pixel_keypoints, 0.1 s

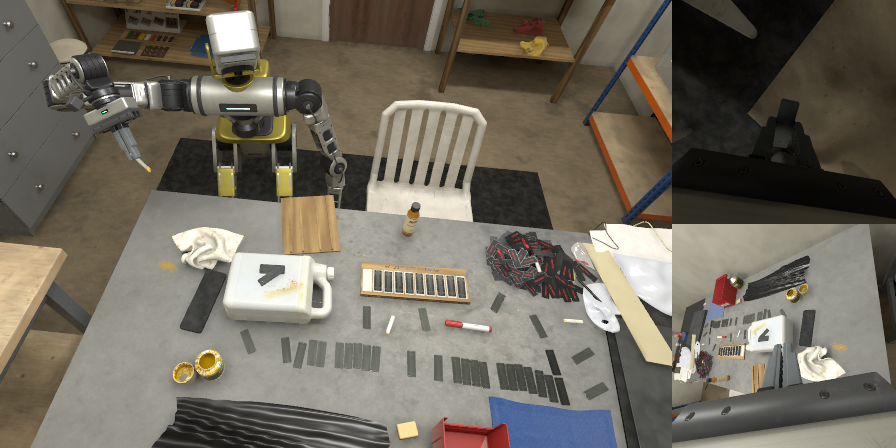R -485 -166 979, 37 90 23, -93 33 19, 1. L -30 123 1910, -4 59 81, -92 30 -27, 23. Base. Camera 1848, 4 -59 -81

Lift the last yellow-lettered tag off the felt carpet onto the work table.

R273322499301393500295397498 L494516500490539501496537499 B500500500
